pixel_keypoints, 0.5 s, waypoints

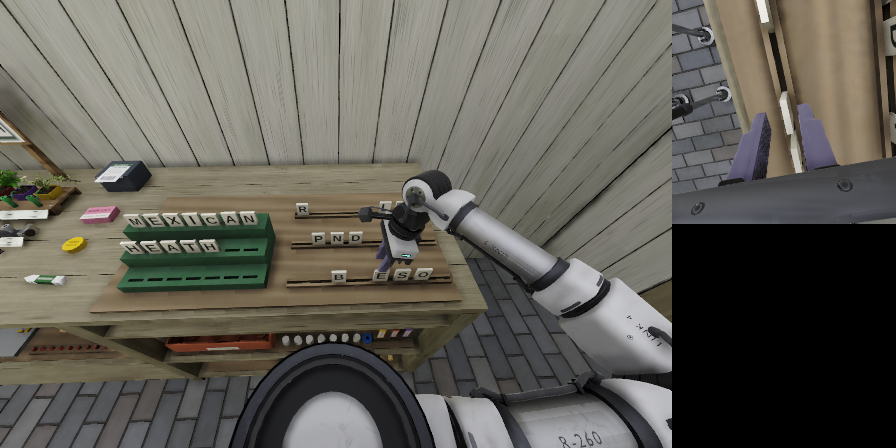R 113 92 569, -21 67 72, -4 -74 67, 26. Base. Camera 597, 0 -67 -74

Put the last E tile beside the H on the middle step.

R563530577546582567542560564 B500500500
